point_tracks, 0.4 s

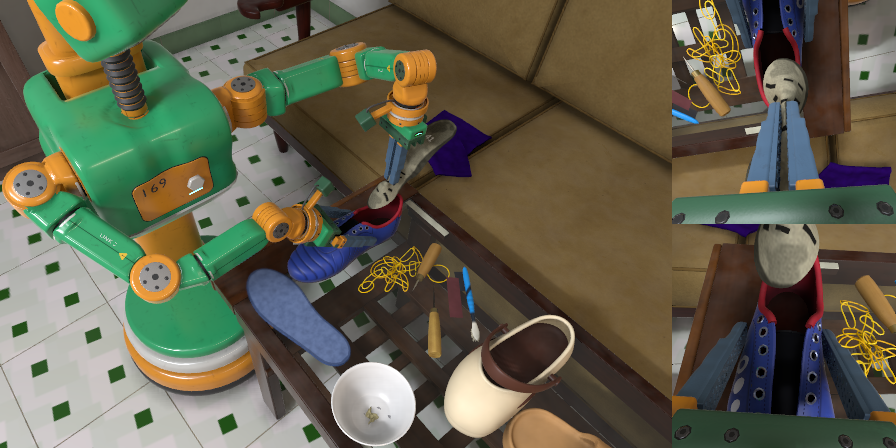R 44 7 1011, 66 4 75, 56 64 -53, 73. L 108 -93 959, -7 67 74, -55 -65 53, 5. Camera 1273, 1 -64 -77
0: (315.7, 223.8, 0.921)
1: (343.7, 211.8, 1.036)
2: (370.5, 241.7, 0.986)
10: (401.9, 123.1, 0.871)
11: (387.2, 170.3, 0.966)
12: (395.1, 178.1, 0.953)

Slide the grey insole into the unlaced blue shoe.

0: (315.9, 224.5, 0.923)
1: (345.1, 214.1, 1.035)
2: (368.9, 240.9, 0.991)
10: (397.3, 138.6, 0.891)
11: (384.9, 185.3, 0.983)
12: (391.4, 191.3, 0.973)
